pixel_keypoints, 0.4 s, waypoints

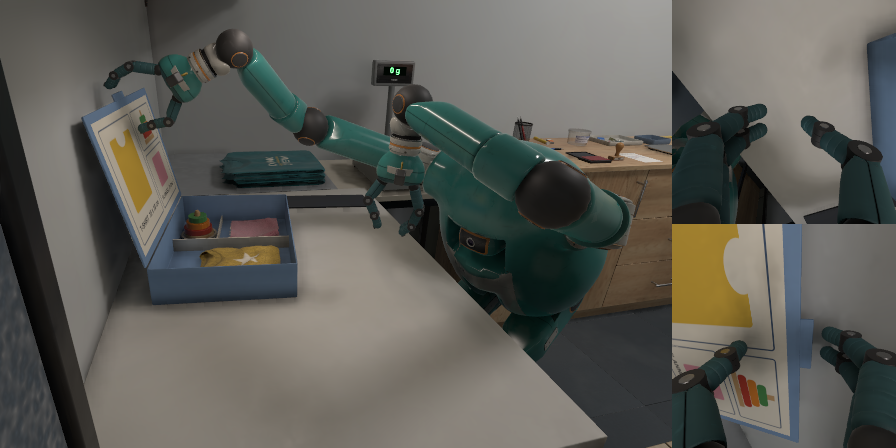R -406 -234 843, -89 46 4, -42 -79 -44, 79, tips 0 -49 145, 12 47 147, -12 47 147. L 111 0 862, -12 92 37, -97 -19 16, 35, tips 0 27 145, 12 -26 146, -12 -26 146. Base. Camera 1243, 4 -91 -40

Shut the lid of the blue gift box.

R346285505309362505275290502t500500500i500501500m500500500 L564412500539495501568503499t500501500i500500500m500500500 B500500500
